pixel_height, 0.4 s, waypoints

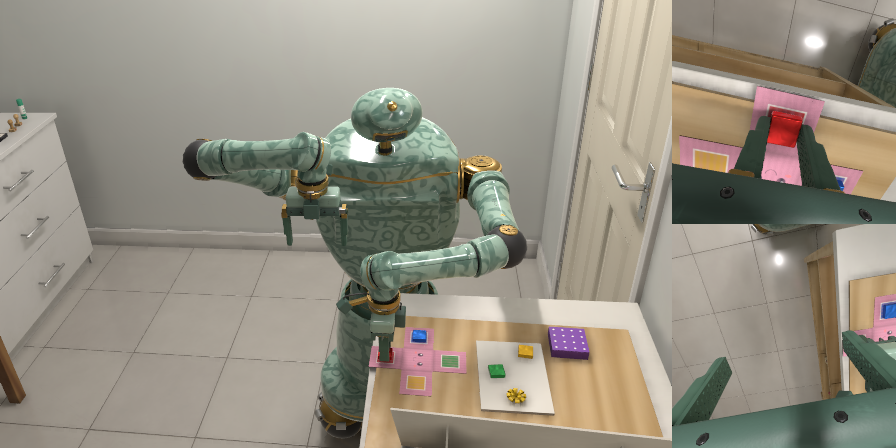R -85 769 1192, 0 100 0, 100 0 -9, 110. L 54 973 1052, 0 100 -1, 15 1 99, 28. Base. Camera 1005, -3 52 85, 100 5 0

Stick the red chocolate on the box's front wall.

R316238236 L385351025500499500492 B500499500
